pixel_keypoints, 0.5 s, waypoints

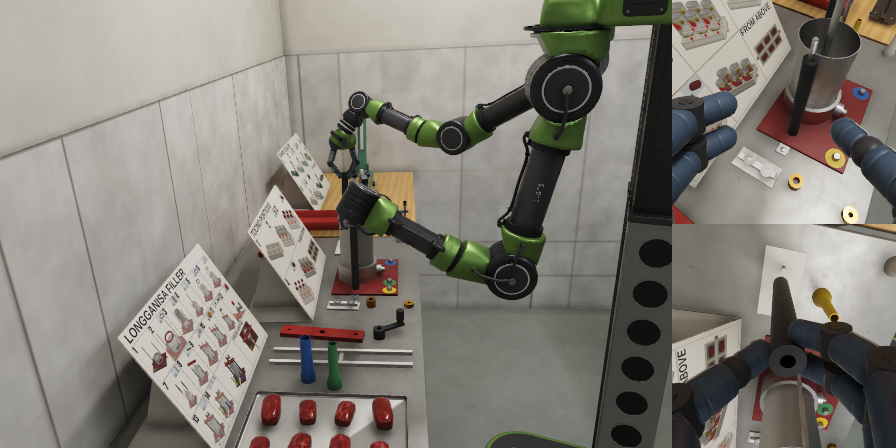R 28 -170 1841, 5 93 36, 99 -11 13, 10, tips 0 -15 144, 12 11 146, -12 13 146. L 59 -11 1388, -24 20 95, 95 -16 28, 57, tips 0 38 146, 12 -36 147, -12 -37 146. Base. Camera 1567, -5 -93 -36

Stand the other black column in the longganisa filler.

R510321432510379433515378434t500514494i500488495m500488495 L536477500537489501507496499t500500500i500500500m500500500 B500500500
